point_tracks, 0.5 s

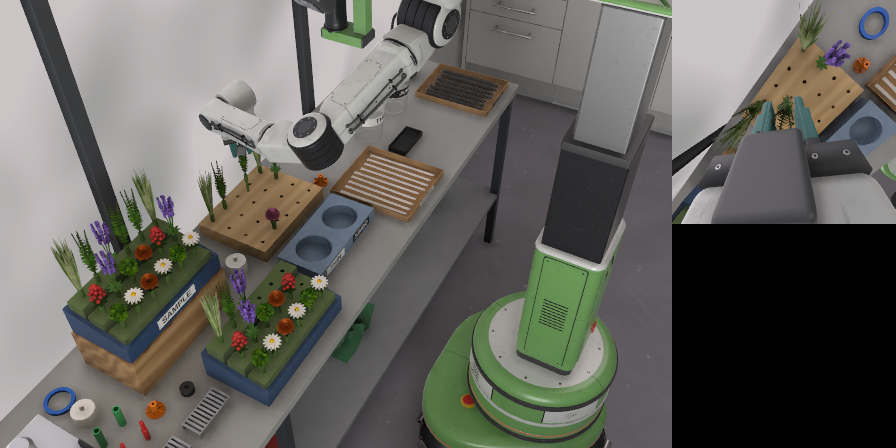R -252 -199 1959, -7 45 89, 95 -25 20, 29. Base. Camera 2192, -5 -71 -70
0: (238.0, 122.7, 1.852)
1: (231.1, 150.4, 1.954)
2: (249.1, 146.2, 1.964)
base: (0.000, 0.000, 0.000)

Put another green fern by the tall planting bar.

0: (243.8, 136.9, 1.791)
1: (232.8, 168.8, 1.883)
2: (248.1, 160.6, 1.904)
